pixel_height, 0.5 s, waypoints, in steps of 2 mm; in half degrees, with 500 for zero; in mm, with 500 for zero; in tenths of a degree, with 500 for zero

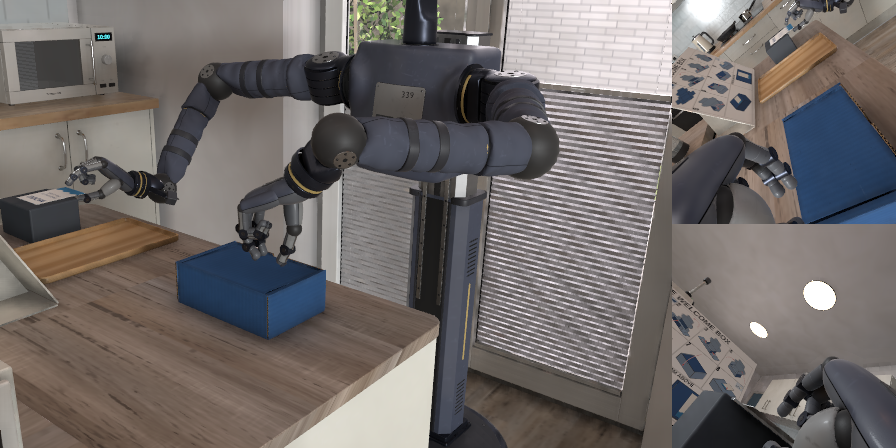R -561 432 1480, -71 31 -63, -20 -95 -24, 14, tips 15 26 124, 16 67 125, 6 43 74, -10 40 66, -21 39 60. L -89 375 974, -7 100 4, 86 8 -49, 25, tips 15 -27 124, 24 -67 126, 7 -67 125, -10 -40 66, -22 -39 60. Base. Camera 1379, 1 32 95, 100 -2 0

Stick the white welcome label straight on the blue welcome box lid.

R072189473500500500495t500504500i500497500m500500500r500500500l500500500 L269252501500500500501t500500500i500500500m500501500r500500501l500500500 B500500500
